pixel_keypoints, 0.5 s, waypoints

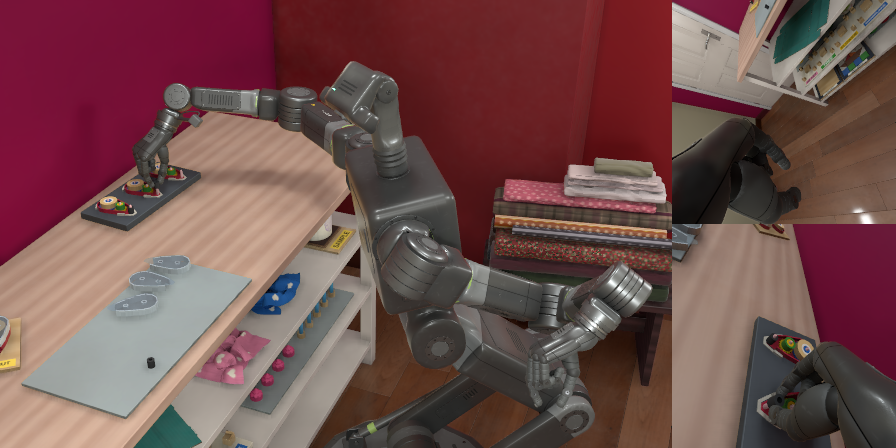R -462 -110 2286, 2 86 51, -75 35 -56, 2, tips 15 34 124, 16 59 126, 7 44 67, -10 42 60, -21 41 54. L 358 294 1497, -3 99 11, 100 4 -9, 12, tips 15 -27 124, 16 -65 126, 7 -44 74, -10 -40 66, -21 -39 59. Base. Camera 1941, -1 -86 -51

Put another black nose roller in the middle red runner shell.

R315381505324442503318446505t501506499i501493498m500499501r500500500l500500500 L714656500719761500703759500t500500500i500500500m500500499r500500500l501500499 B500500500
